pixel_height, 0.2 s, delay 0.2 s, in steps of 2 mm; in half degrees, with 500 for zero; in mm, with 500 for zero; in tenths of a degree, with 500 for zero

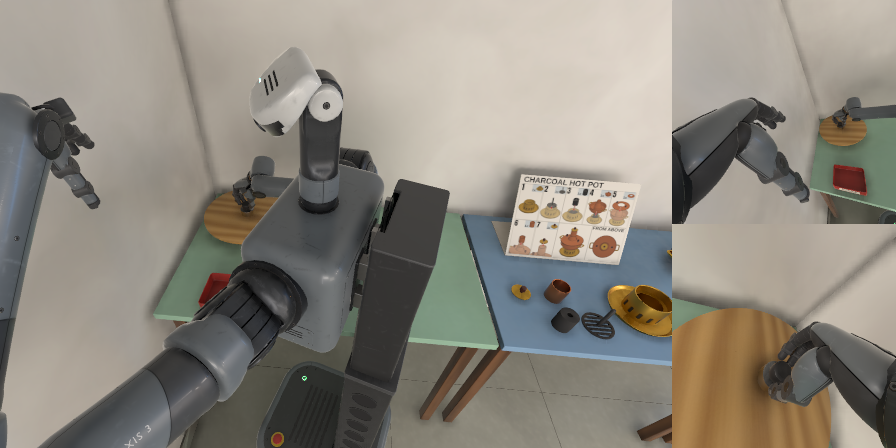R -297 825 982, 1 100 0, -78 1 63, 39, tips 17 19 124, 26 75 125, 6 74 125, -13 40 64. L -354 297 415, 11 94 31, 50 21 -84, 96, tips 17 13 122, 29 -106 123, 6 -107 125, -18 -107 121. Base. Camera 1678, 3 68 73, 100 -5 0

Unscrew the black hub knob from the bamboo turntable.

R245203427501603500499t500500500i500501500m500499500r500500502 L083170691t500500500 B500500500
